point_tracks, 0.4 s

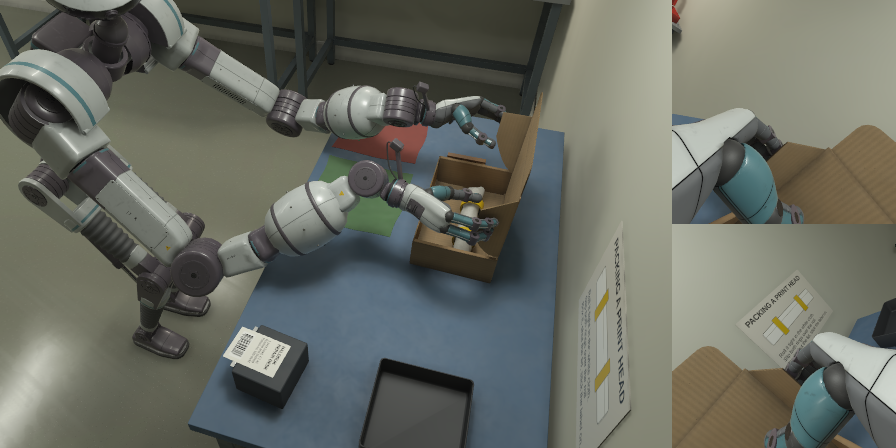R 311 -28 1222, 96 2 27, 18 70 -70, 64, tips 21 17 153, 30 102 154, 6 100 154. L 401 -223 1406, 70 65 -29, -70 54 -47, 63, tips 21 -16 153, 30 -100 155, 6 -99 155. Base. Camera 1939, 0 -68 -74
0: (428.4, 208.6, 1.189)
1: (473.0, 197.2, 1.251)
2: (486.9, 223.6, 1.193)
3: (0.021, 0.017, 0.153)
4: (0.030, 0.102, 0.154)
5: (0.006, 0.100, 0.154)
10: (460.3, 104.0, 1.441)
11: (488.1, 140.5, 1.386)
12: (506.9, 124.8, 1.425)
13: (0.021, -0.016, 0.153)
14: (0.030, -0.100, 0.155)
15: (0.006, -0.099, 0.155)
base: (0.000, 0.000, 0.000)

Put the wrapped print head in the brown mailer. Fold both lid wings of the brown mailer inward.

0: (427.8, 207.6, 1.190)
1: (472.4, 196.8, 1.251)
2: (486.0, 222.8, 1.194)
3: (0.022, 0.017, 0.153)
4: (0.030, 0.101, 0.155)
5: (0.006, 0.098, 0.155)
10: (460.0, 103.8, 1.440)
11: (487.7, 140.4, 1.386)
12: (506.3, 125.1, 1.424)
14: (0.030, -0.098, 0.155)
15: (0.006, -0.098, 0.155)
